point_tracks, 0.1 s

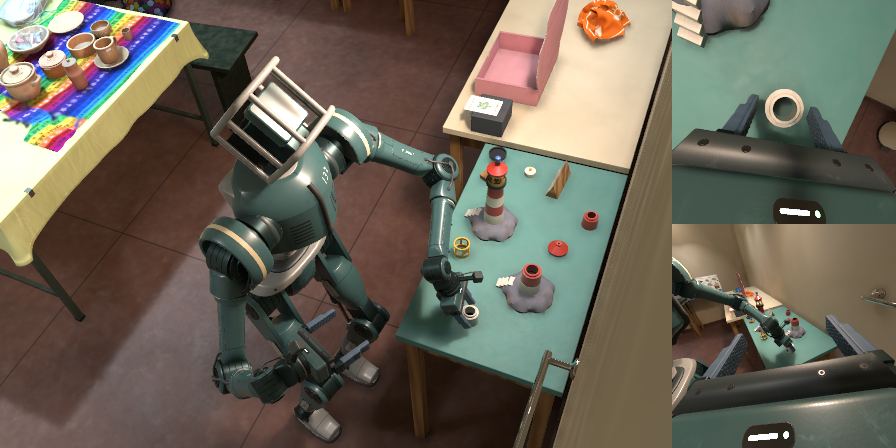R 24 234 1511, 79 -49 37, 60 48 -64, 110. L 370 248 1920, 52 63 59, -27 77 -58, 69. Base. Camera 1713, -13 -63 -77
0: (302.1, 360.4, 1.466)
1: (328.3, 312.8, 1.552)
2: (364.6, 347.0, 1.470)
10: (449.4, 287.3, 1.850)
11: (464.8, 325.4, 1.894)
12: (469.7, 298.7, 1.946)
base: (0.000, 0.000, 0.000)

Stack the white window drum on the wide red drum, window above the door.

10: (450.3, 289.4, 1.856)
11: (465.8, 327.3, 1.901)
12: (470.6, 300.7, 1.952)
